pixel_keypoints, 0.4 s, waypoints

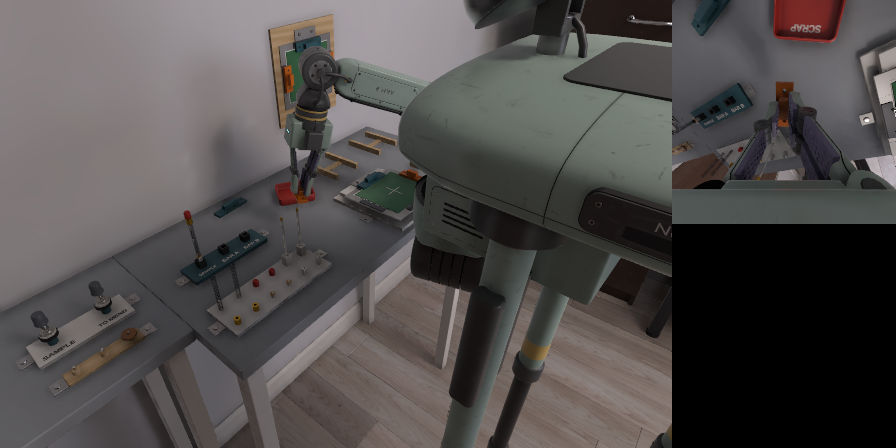R -77 -85 933, -18 84 51, 93 -4 38, 11. Base. Camera 567, -3 -82 -58

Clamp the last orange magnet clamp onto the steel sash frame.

R524358530513439520519437521 B500500500
